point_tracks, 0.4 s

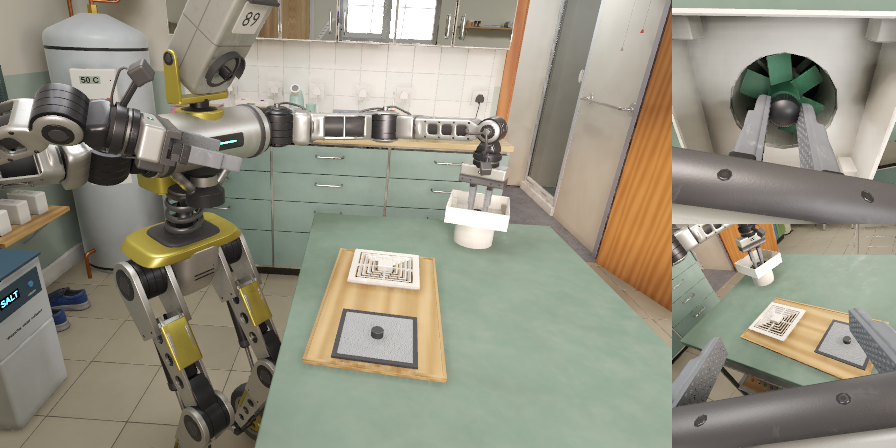R -173 -107 676, 83 15 54, 47 36 -81, 110. L 370 -36 1168, -5 92 38, -85 -24 47, 25. Base. Camera 1334, 4 -92 -39
0: (135.4, 132.3, 0.611)
1: (210.0, 143.4, 0.729)
2: (232.3, 163.3, 0.624)
10: (484.6, 164.4, 1.122)
11: (468.1, 207.1, 1.179)
12: (485.3, 211.0, 1.158)
base: (0.000, 0.000, 0.000)

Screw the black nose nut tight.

0: (136.0, 132.2, 0.612)
1: (210.5, 143.3, 0.729)
2: (232.8, 163.2, 0.624)
10: (484.3, 165.4, 1.124)
11: (475.2, 208.8, 1.179)
12: (478.2, 211.5, 1.161)
